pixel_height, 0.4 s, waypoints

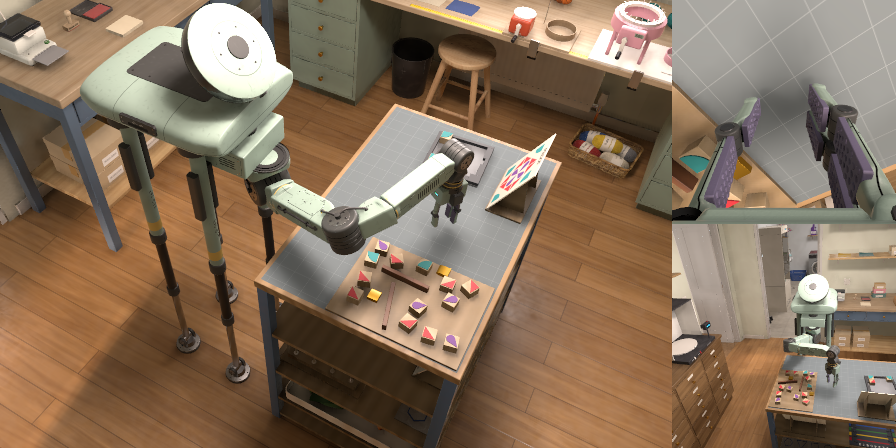R 341 1377 1240, 1 100 1, 89 -1 46, 44. Base. Camera 1455, 2 75 66, 100 -2 0

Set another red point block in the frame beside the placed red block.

R438255078499537501500 B500500500
